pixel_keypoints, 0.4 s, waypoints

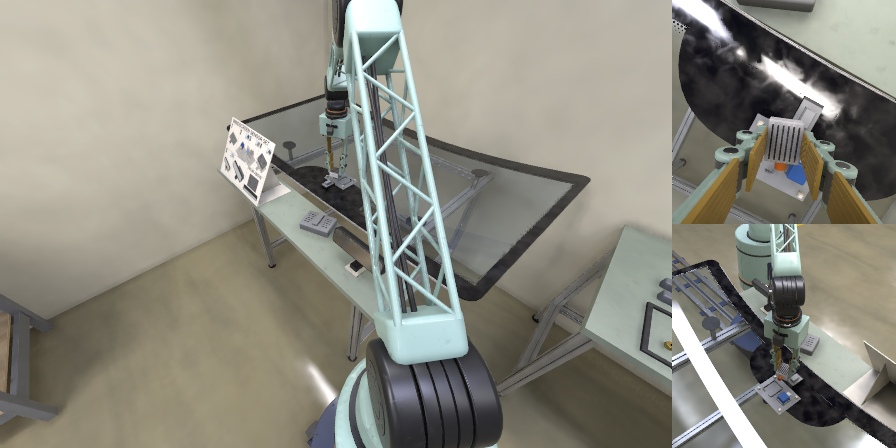R 1 -261 1157, 0 73 68, -88 -32 34, 43. Camera 683, 0 -73 -69

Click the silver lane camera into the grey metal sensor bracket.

R508384536511422533503416536
